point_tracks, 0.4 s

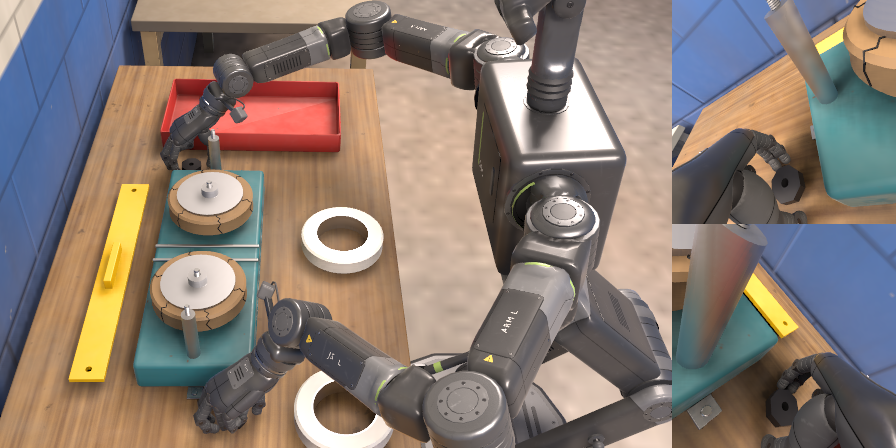R -309 -127 1649, -4 73 68, -93 23 -30, 55, tips 15 11 124, 24 79 125, 6 84 125, -10 40 64, -22 39 58. L -160 300 1195, -4 73 68, 93 -23 30, 56, tips 15 -11 125, 24 -82 126, 6 -80 125, -10 -40 64, -21 -39 58. Base. Camera 1851, 4 -73 -68
0: (187.0, 118.6, 1.568)
1: (209.2, 160.9, 1.660)
2: (174.9, 168.0, 1.638)
3: (0.015, 0.011, 0.124)
4: (0.024, 0.079, 0.125)
5: (0.006, 0.084, 0.125)
6: (-0.010, 0.040, 0.064)
7: (-0.022, 0.039, 0.058)
10: (228.6, 368.1, 1.113)
11: (256.2, 406.9, 1.206)
12: (209.5, 421.7, 1.183)
13: (0.015, -0.011, 0.125)
14: (0.024, -0.082, 0.126)
15: (0.006, -0.080, 0.125)
16: (-0.010, -0.040, 0.064)
17: (-0.021, -0.039, 0.058)
base: (0.000, 0.000, 0.000)

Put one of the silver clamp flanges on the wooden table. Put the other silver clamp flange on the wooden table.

0: (184.7, 92.8, 1.507)
1: (204.8, 138.9, 1.597)
2: (175.1, 144.7, 1.579)
3: (0.015, 0.019, 0.124)
4: (0.024, 0.076, 0.125)
5: (0.006, 0.077, 0.125)
6: (-0.010, 0.040, 0.066)
7: (-0.021, 0.039, 0.059)
10: (222.7, 330.0, 1.072)
11: (246.5, 374.8, 1.162)
12: (209.8, 386.1, 1.145)
13: (0.016, -0.024, 0.123)
14: (0.023, -0.073, 0.125)
15: (0.006, -0.072, 0.124)
16: (-0.010, -0.040, 0.066)
17: (-0.021, -0.039, 0.059)
